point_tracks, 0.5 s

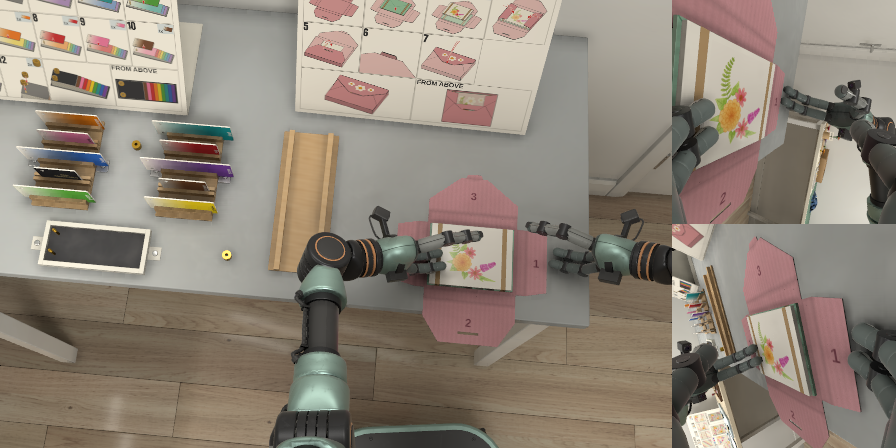R 353 33 1300, -75 -14 64, 52 46 72, 100, tips 0 -60 145, 12 58 146, -12 57 146. L 193 41 1280, 90 -8 42, 37 -35 -86, 101, tips 0 60 145, 12 -59 146, -12 -59 147. Base. Camera 1308, 0 -30 -95
0: (618.2, 255.2, 1.223)
1: (534.7, 226.6, 1.257)
2: (558.6, 258.2, 1.343)
3: (0.000, -0.060, 0.145)
4: (0.012, 0.058, 0.146)
5: (-0.012, 0.057, 0.146)
10: (388.7, 254.5, 1.230)
11: (472.1, 235.2, 1.228)
12: (434.9, 259.3, 1.332)
13: (0.000, 0.060, 0.145)
14: (0.012, -0.059, 0.146)
15: (-0.012, -0.059, 0.147)
base: (0.000, 0.000, 0.000)

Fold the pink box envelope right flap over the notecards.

0: (614.5, 254.8, 1.225)
1: (531.0, 225.9, 1.258)
2: (555.6, 258.2, 1.346)
4: (0.012, 0.060, 0.147)
5: (-0.012, 0.059, 0.147)
10: (388.3, 255.4, 1.232)
11: (472.5, 235.6, 1.229)
12: (433.3, 261.0, 1.338)
13: (0.000, 0.059, 0.146)
14: (0.012, -0.065, 0.146)
15: (-0.012, -0.065, 0.145)
